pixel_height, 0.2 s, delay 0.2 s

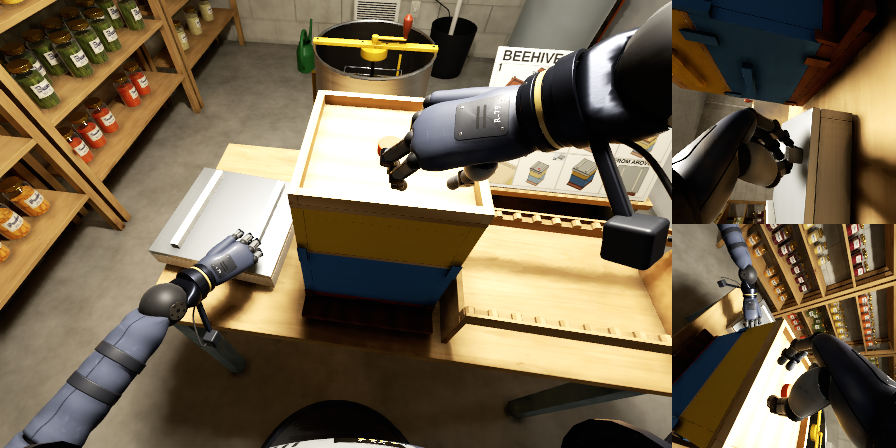R 109 269 261, 6 90 43, -99 0 14, 44, tips 15 17 124, 24 77 126, 6 76 125, -10 40 66, -22 39 59. L -205 624 373, -8 70 71, -87 30 -39, 7, tips 11 -37 123, 24 -65 127, 4 -53 120, -12 -57 122, -27 -58 109. Base. Camera 702, 0 81 59, 100 0 0

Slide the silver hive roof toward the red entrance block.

R428179433500500500501t500500500i500500500m500500500r500500500l500500500 L237283074499497500493t515473486i496527489m500494504r500499500l500499500 B500500500
